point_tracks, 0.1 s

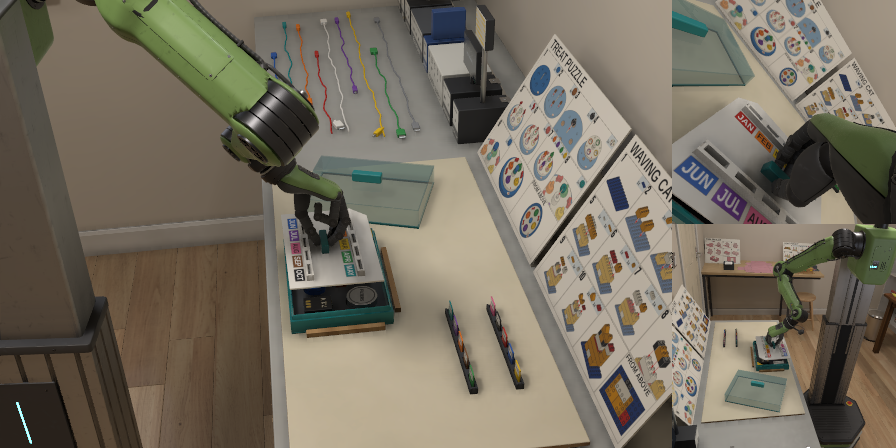R -21 23 1530, 12 95 30, 99 -14 7, 8, tips 15 35 124, 24 58 125, 6 58 125, -10 43 55. Base. Camera 1789, -5 -83 -55
0: (314.4, 168.7, 1.494)
1: (314.9, 237.4, 1.528)
2: (331.0, 235.0, 1.531)
3: (0.015, 0.035, 0.124)
4: (0.024, 0.058, 0.125)
5: (0.006, 0.058, 0.125)
6: (-0.010, 0.043, 0.055)
base: (0.000, 0.000, 0.000)

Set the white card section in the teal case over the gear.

0: (314.4, 167.7, 1.495)
1: (317.1, 236.1, 1.530)
2: (328.6, 234.4, 1.531)
3: (0.017, 0.051, 0.118)
4: (0.022, 0.050, 0.122)
5: (0.006, 0.050, 0.122)
6: (-0.010, 0.042, 0.056)
base: (0.001, 0.000, -0.022)
